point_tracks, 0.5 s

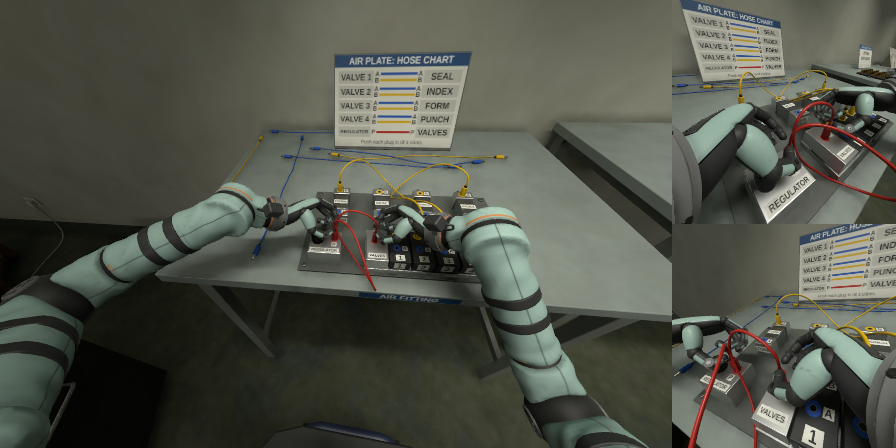R 80 16 465, -79 41 46, 4 -72 70, 5, tips 15 26 90, 15 52 92, 5 37 58. L 0 11 473, 75 61 24, -37 70 -62, 6, tips 16 -26 90, 15 -51 91, 5 -37 60. Base. Head 9 33. Camera 420, -3 -69 -72
0: (430.5, 205.0, 0.409)
1: (374.1, 235.3, 0.456)
2: (373.1, 226.3, 0.474)
3: (0.015, 0.026, 0.090)
4: (0.015, 0.052, 0.092)
5: (0.005, 0.037, 0.058)
10: (289.5, 191.7, 0.444)
11: (332.8, 232.8, 0.465)
12: (337.3, 224.1, 0.481)
13: (0.016, -0.026, 0.090)
14: (0.015, -0.051, 0.091)
15: (0.005, -0.037, 0.060)
base: (0.000, 0.000, 0.000)
head: (0.148, 0.581)

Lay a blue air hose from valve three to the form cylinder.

0: (464.4, 165.0, 0.366)
1: (401.8, 208.4, 0.415)
2: (398.6, 197.1, 0.437)
3: (0.014, 0.022, 0.091)
4: (0.014, 0.057, 0.092)
5: (0.005, 0.037, 0.063)
10: (256.8, 153.4, 0.410)
11: (302.1, 202.8, 0.437)
12: (309.1, 192.9, 0.456)
13: (0.015, -0.022, 0.090)
14: (0.015, -0.056, 0.092)
15: (0.005, -0.036, 0.062)
